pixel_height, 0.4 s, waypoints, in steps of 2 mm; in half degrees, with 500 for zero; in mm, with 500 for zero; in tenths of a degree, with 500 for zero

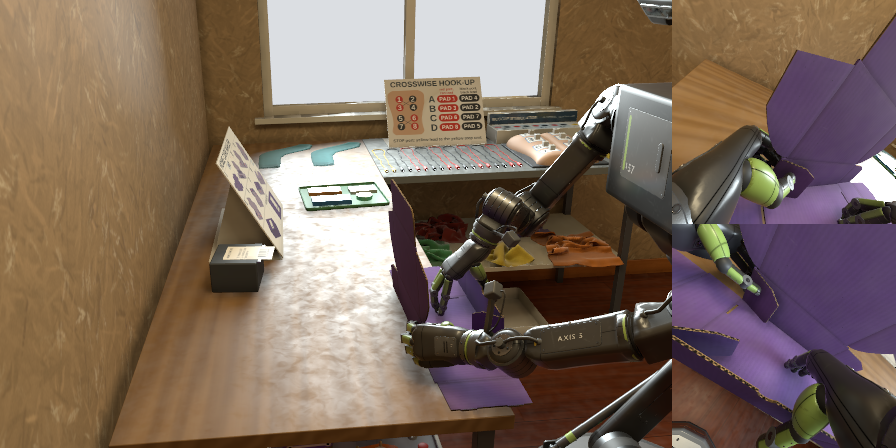R 265 659 1243, 18 98 3, -98 18 -9, 96, tips 18 -10 122, 21 104 125, 4 107 125, -13 107 122, -28 104 102. L 153 630 1092, -9 34 93, 100 1 10, 7, tips 16 -36 122, 22 -59 125, 4 -58 125, -12 -56 122, -27 -57 109. Base. Camera 1447, -1 36 93, 100 2 0

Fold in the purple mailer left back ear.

R467308388501499493500t501501500i500502500m502499502r500500500l500500500 L424332409500500500576t499541501i499464499m500468500r500466499l500465500
